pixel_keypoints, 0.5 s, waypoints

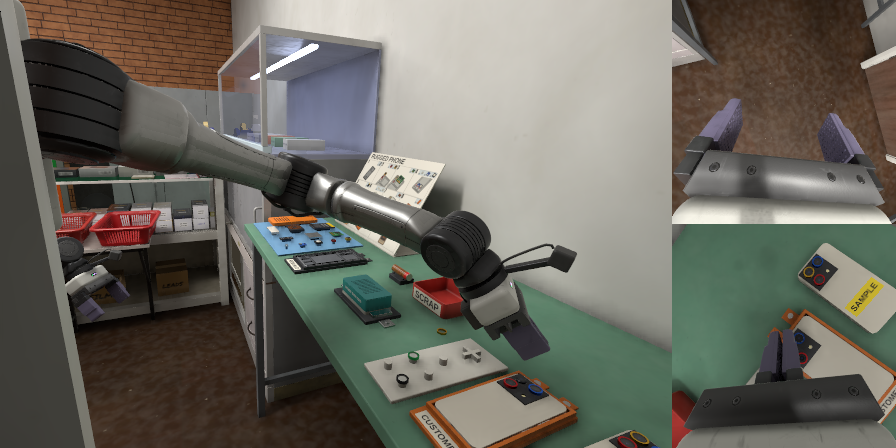R 269 167 490, 60 80 -3, -36 24 -90, 3. L -604 216 943, 59 79 15, -5 22 -97, 94. Base. Camera 1208, 3 -96 -27

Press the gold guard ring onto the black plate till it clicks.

R588528672631605693631626654 L243567501
